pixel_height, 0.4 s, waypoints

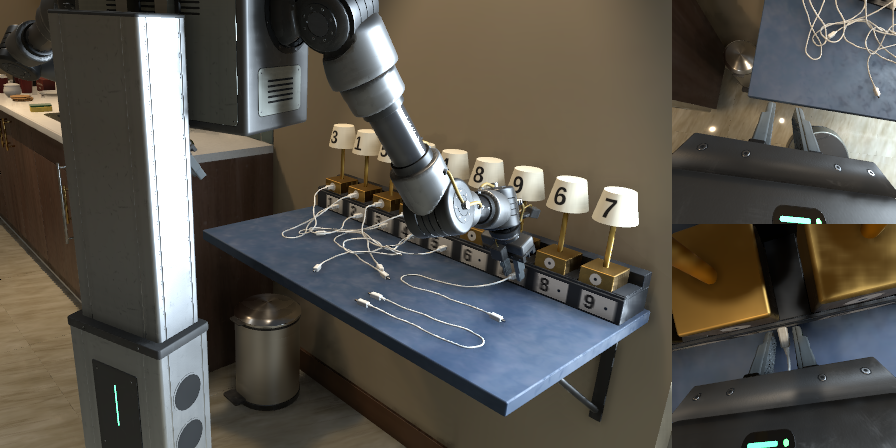R 442 566 1311, 35 89 29, 65 0 -76, 25. L -350 404 1534, 45 82 35, 61 0 -79, 25. Base. Camera 604, 1 33 94, 100 -3 0

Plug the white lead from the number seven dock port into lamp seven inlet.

R511267053500503500499 L196171199500500500500 B500500500
